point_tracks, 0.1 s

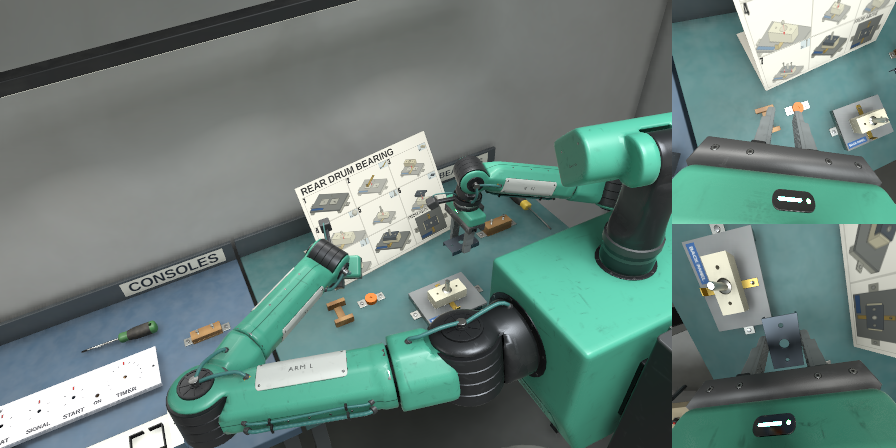R 325 46 1359, 3 78 63, -37 -58 73, 47. L 17 118 1251, 17 21 96, 99 -4 -16, 27. Base. Camera 1074, -12 -74 -66
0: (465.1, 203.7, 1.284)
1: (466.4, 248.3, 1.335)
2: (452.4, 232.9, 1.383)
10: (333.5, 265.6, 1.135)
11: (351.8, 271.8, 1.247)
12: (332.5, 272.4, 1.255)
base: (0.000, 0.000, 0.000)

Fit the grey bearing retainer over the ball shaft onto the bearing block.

0: (457.7, 217.5, 1.241)
1: (458.2, 261.8, 1.295)
2: (446.2, 247.9, 1.337)
10: (333.4, 265.5, 1.135)
11: (351.7, 271.7, 1.247)
12: (332.4, 272.3, 1.254)
